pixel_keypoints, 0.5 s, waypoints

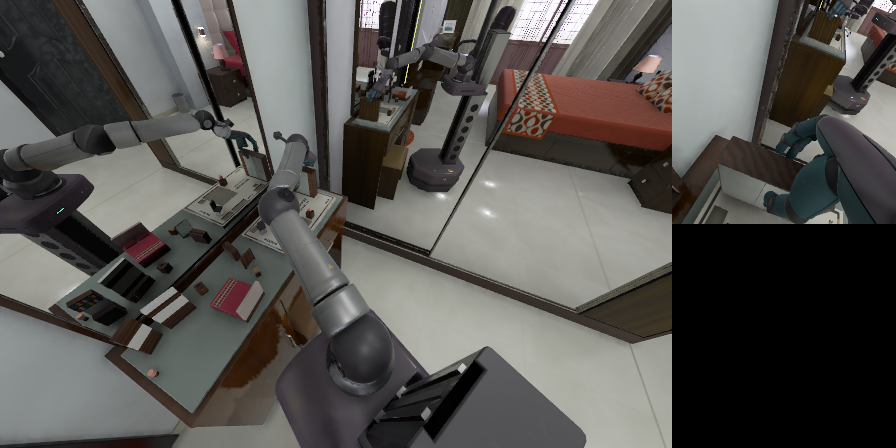R -164 -260 1034, -31 51 80, 46 -66 60, 47, tips 15 16 124, 24 78 126, 6 77 126, -10 42 57, -22 41 52. Base. Head -38 48. Camera 775, 0 -66 -75

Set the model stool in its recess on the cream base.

R466378464460415473467406465t500505500i499497499m500499500r500498509l502497508 B500500500 E500500
